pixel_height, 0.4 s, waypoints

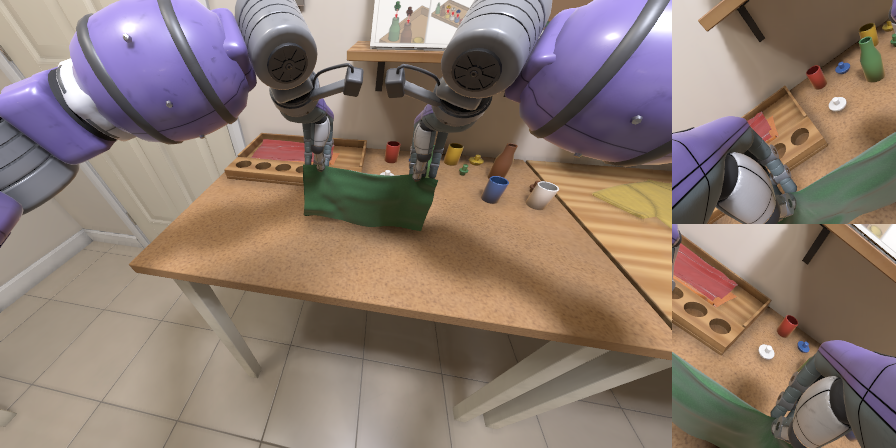R 145 216 376, 0 100 0, 18 0 98, 0, tips 15 44 123, 21 55 126, 4 54 124, -12 51 122. L -28 216 408, 0 100 0, -17 0 -99, 0, tips 15 -44 122, 21 -57 124, 4 -56 124, -12 -53 122. Base. Head 8 42. Camera 361, 0 67 74, 100 0 0

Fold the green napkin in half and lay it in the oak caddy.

R416172145500502500500t502508497i500491497m500498499r500501500 L320164145500500500501t501495498i500506498m500500500r500499500 B501501500
